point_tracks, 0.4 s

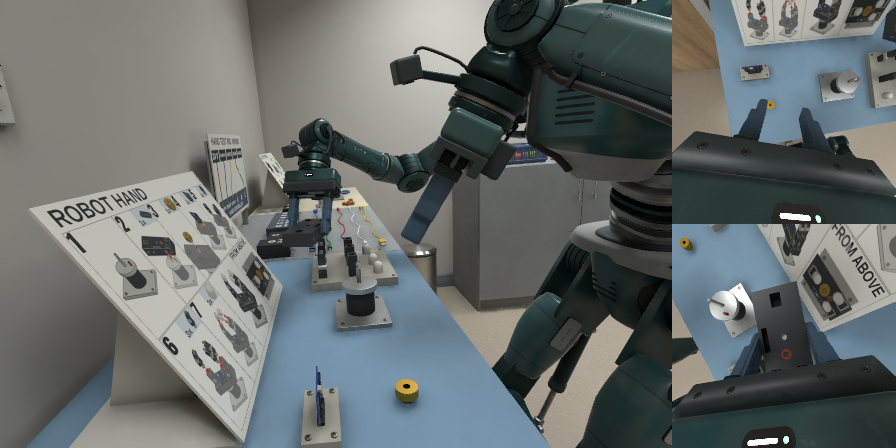R -55 10 732, -7 96 -27, -96 1 29, 58. L 89 0 399, -40 85 35, 30 -24 92, 46. Base. Camera 301, -8 -97 -22
0: (312.5, 172.6, 0.765)
1: (325.8, 227.5, 0.720)
2: (289.5, 228.0, 0.743)
10: (475.6, 118.7, 0.357)
11: (419.3, 216.0, 0.429)
12: (413.4, 230.2, 0.369)
base: (0.000, 0.000, 0.000)

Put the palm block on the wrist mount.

0: (319.8, 175.5, 0.702)
1: (341.5, 234.2, 0.665)
2: (304.5, 236.8, 0.667)
10: (475.8, 118.4, 0.357)
11: (419.4, 215.8, 0.429)
12: (413.6, 230.0, 0.368)
